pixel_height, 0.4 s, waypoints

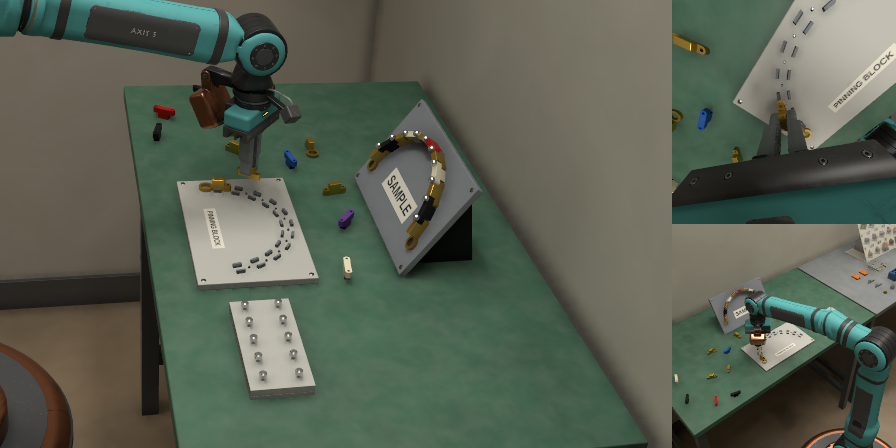R -63 958 1670, -1 100 1, -44 0 -90, 10. Camera 1027, 5 54 84, 100 -9 0

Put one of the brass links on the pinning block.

R254178049500508499490
